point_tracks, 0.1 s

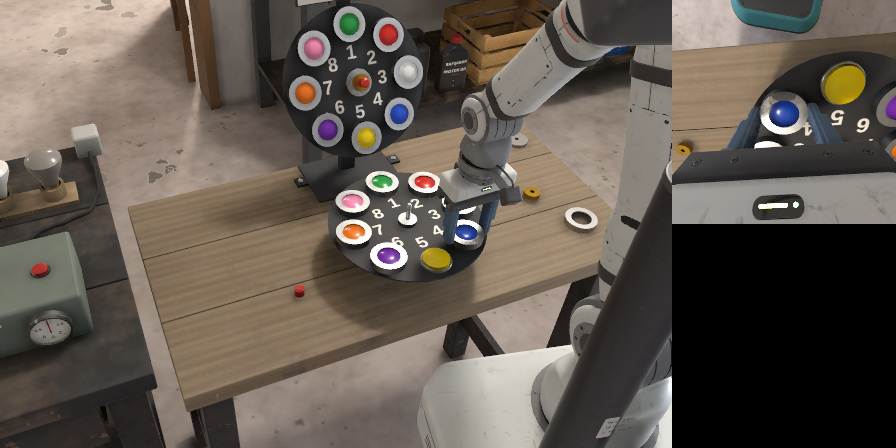R 215 9 1102, -2 73 68, -92 26 -31, 58. Camera 847, 2 -73 -68
0: (478.4, 171.4, 1.020)
1: (485.9, 222.5, 1.114)
2: (445.4, 234.9, 1.090)

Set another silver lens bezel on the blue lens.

0: (478.2, 171.5, 1.021)
1: (484.7, 223.0, 1.114)
2: (446.6, 234.6, 1.091)
